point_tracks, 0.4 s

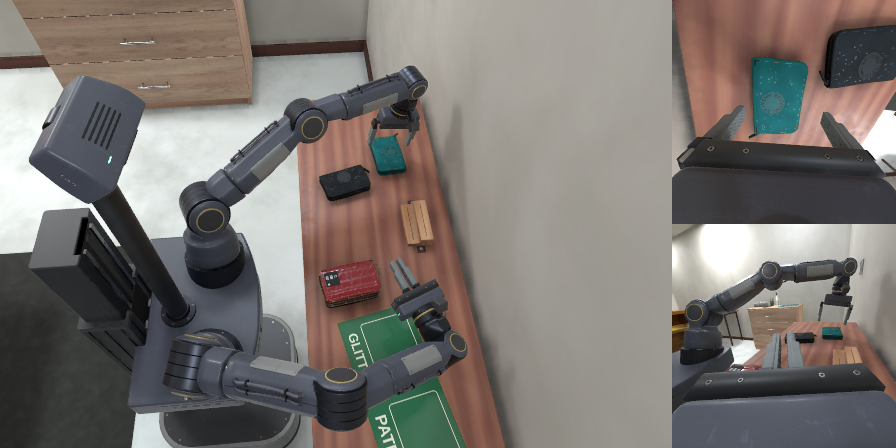R 146 99 1198, -45 -81 38, 89 -38 26, 8. L 161 -251 1518, -18 57 80, -96 5 -26, 110. Base. Camera 1210, 1 -55 -84
0: (422.2, 308.2, 1.152)
1: (391.1, 266.7, 1.194)
2: (401.2, 262.0, 1.201)
10: (399.5, 110.6, 1.422)
11: (367.8, 140.4, 1.501)
12: (408.0, 140.0, 1.535)
base: (0.000, 0.000, 0.000)

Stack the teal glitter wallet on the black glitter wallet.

0: (422.1, 308.1, 1.152)
1: (390.9, 266.8, 1.194)
2: (401.3, 261.9, 1.201)
10: (399.4, 111.1, 1.421)
11: (367.6, 140.9, 1.500)
12: (407.9, 140.5, 1.534)
